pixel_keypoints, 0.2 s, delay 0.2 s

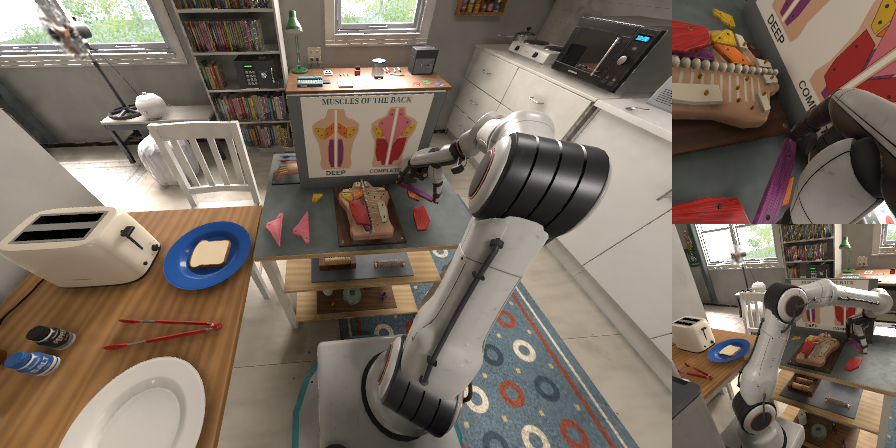R 299 -128 828, 5 63 78, -73 -51 46, 93, tips 21 -11 176, 21 144 177, 9 63 91, -15 59 82, -31 59 74. Base. Camera 1392, 0 -66 -75

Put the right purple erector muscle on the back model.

R572412451574466452556442460t500509502i500491502m500500500r500500500l501500500
